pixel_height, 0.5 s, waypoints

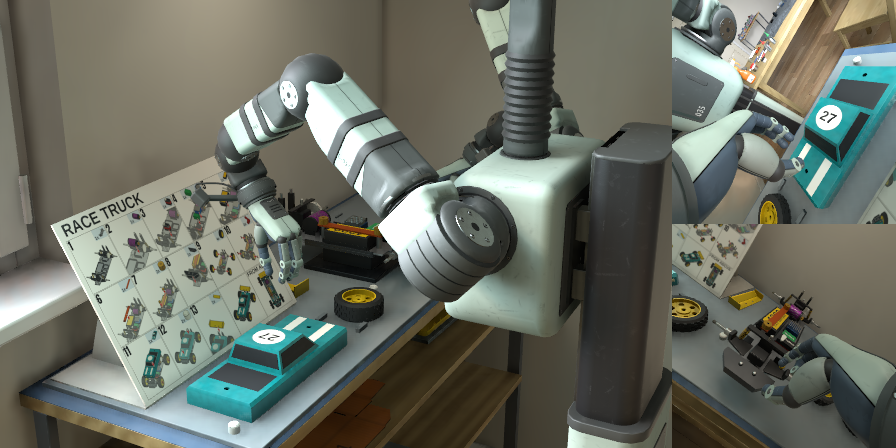R 188 642 1784, -16 95 -26, -87 0 50, 20, tips 13 17 104, 13 62 105, 6 37 62, -9 34 55. L -102 622 1470, 0 100 1, -72 -1 69, 24, tips 13 -21 104, 20 -57 106, 5 -57 106, -9 -34 55. Base. Camera 772, 0 35 94, 100 1 0

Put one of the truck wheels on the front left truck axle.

R437208138503499499499t500500500i500500500m500500500r500500499 L276271150500500500499t501500500i500499500m500500499r500500500 B500500500
